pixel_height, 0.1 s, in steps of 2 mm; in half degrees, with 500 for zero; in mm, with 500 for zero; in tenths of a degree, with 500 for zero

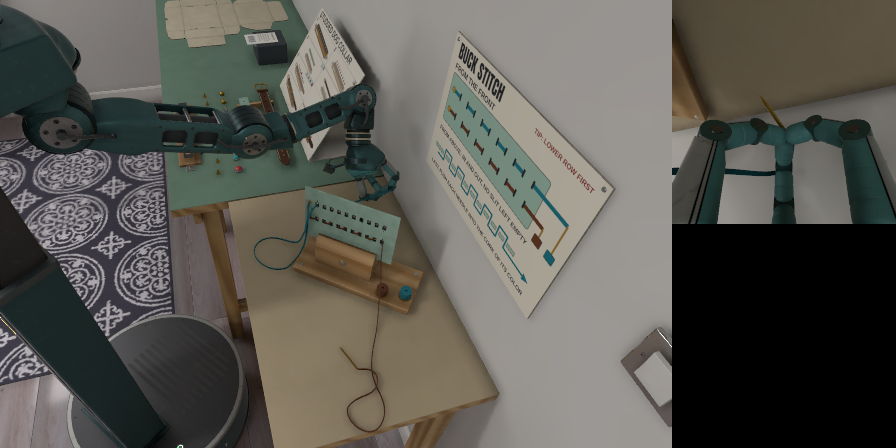R 151 799 834, 48 87 -10, 54 -21 81, 0, tips 0 -7 136, 9 5 137, -6 4 136. Base. Camera 889, 3 74 67, 100 -4 0

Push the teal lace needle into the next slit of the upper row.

R379195048481478511500t500503498i493496497m504498497 B500500500
